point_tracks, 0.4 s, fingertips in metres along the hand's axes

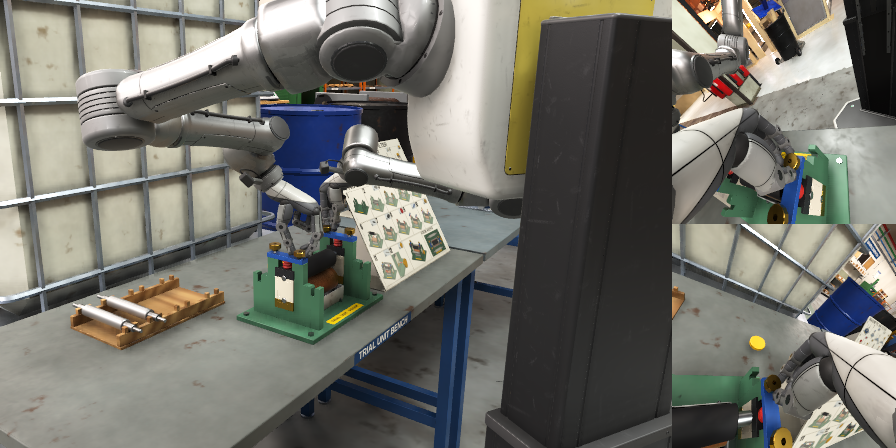R -10 2 1388, -2 97 26, -43 -24 87, 1, tips 17 38 132, 21 64 135, 5 47 127, -11 45 61. L -76 52 1189, -2 96 27, -100 0 -9, 12, tips 16 -35 134, 27 -68 136, 6 -58 133, -11 -46 60. Base. Camera 539, 2 -97 -26
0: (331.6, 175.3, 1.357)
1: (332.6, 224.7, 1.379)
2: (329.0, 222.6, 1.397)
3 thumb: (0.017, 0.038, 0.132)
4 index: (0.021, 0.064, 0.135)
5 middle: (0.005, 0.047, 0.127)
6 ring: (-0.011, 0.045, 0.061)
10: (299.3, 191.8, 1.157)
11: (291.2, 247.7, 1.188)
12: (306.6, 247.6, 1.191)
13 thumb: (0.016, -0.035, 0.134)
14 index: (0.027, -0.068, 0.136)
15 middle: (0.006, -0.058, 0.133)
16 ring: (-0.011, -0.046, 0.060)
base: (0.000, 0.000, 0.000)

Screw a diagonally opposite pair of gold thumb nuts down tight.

0: (329.0, 174.4, 1.353)
1: (329.7, 223.9, 1.376)
2: (326.3, 221.9, 1.393)
3 thumb: (0.020, 0.071, 0.117)
4 index: (0.021, 0.042, 0.126)
5 middle: (0.005, 0.044, 0.127)
6 ring: (-0.011, 0.046, 0.061)
10: (300.8, 191.6, 1.153)
11: (295.8, 247.7, 1.184)
12: (305.3, 247.7, 1.186)
13 thumb: (0.020, -0.072, 0.117)
14 index: (0.022, -0.047, 0.128)
15 middle: (0.006, -0.049, 0.127)
16 ring: (-0.011, -0.046, 0.061)
